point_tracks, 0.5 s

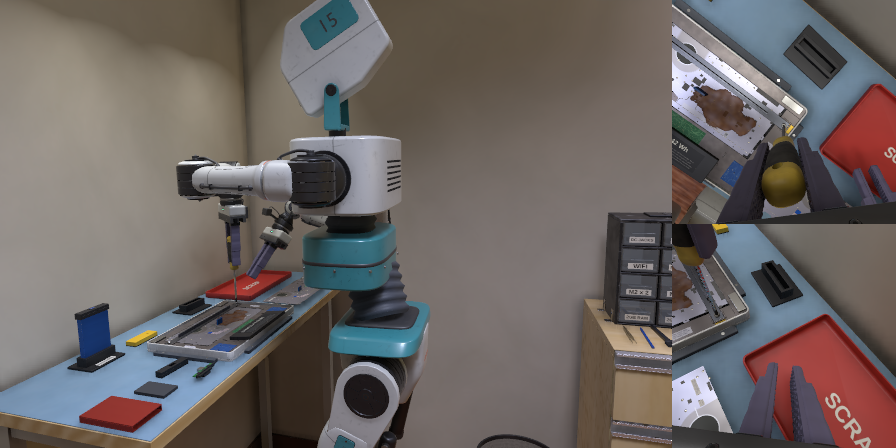R -275 165 1583, -51 83 -21, -53 -11 84, 16. L -301 107 1419, 2 99 14, -46 -12 88, 33. Base. Camera 449, -2 -99 -14
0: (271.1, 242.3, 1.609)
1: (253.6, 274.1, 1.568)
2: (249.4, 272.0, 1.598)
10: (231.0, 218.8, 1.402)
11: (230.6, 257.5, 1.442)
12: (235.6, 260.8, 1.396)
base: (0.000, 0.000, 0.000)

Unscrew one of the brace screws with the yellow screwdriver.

0: (271.0, 242.3, 1.609)
1: (253.5, 274.1, 1.568)
2: (249.4, 272.0, 1.599)
10: (230.5, 216.6, 1.402)
11: (226.7, 256.6, 1.426)
12: (239.1, 257.3, 1.410)
